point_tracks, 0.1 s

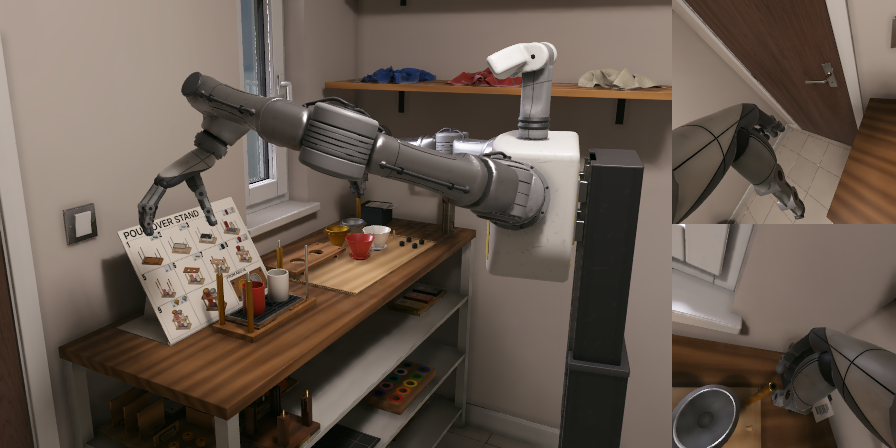R 85 -126 2390, 1 96 26, -48 -23 85, 26, tips 15 30 134, 26 72 135, 6 72 136, -11 43 71. L -300 -2 1241, 1 96 27, 90 -13 41, 104, tips 9 10 133, 25 -112 135, 7 -113 135, -11 -113 131. Base. Camera 1564, -1 -96 -27
0: (357.9, 157.0, 2.358)
1: (360.9, 190.2, 2.370)
2: (354.7, 187.9, 2.409)
3: (0.015, 0.030, 0.134)
4: (0.026, 0.072, 0.135)
5: (0.006, 0.072, 0.136)
6: (-0.011, 0.043, 0.071)
10: (174.3, 160.2, 1.208)
11: (210.8, 217.8, 1.266)
12: (146.4, 225.9, 1.215)
13: (0.009, 0.010, 0.133)
14: (0.025, -0.112, 0.135)
15: (0.007, -0.113, 0.135)
16: (-0.011, -0.113, 0.131)
base: (0.000, 0.000, 0.000)

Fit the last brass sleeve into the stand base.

0: (357.8, 157.4, 2.358)
1: (360.9, 190.6, 2.371)
2: (354.8, 188.3, 2.410)
4: (0.026, 0.071, 0.135)
10: (174.3, 160.1, 1.208)
11: (210.9, 217.7, 1.266)
12: (146.5, 225.9, 1.215)
